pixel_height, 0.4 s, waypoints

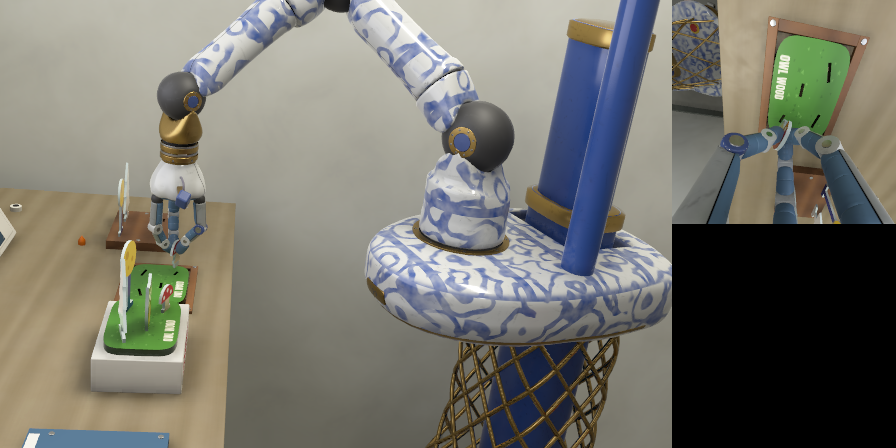R -207 560 1266, 0 100 1, -97 -1 26, 0, tips 0 -9 146, 4 5 146, -5 5 145. Camera 622, 4 36 93, 99 -11 0

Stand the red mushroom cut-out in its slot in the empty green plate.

R174258037500500500539t500530479i469479468m532480468
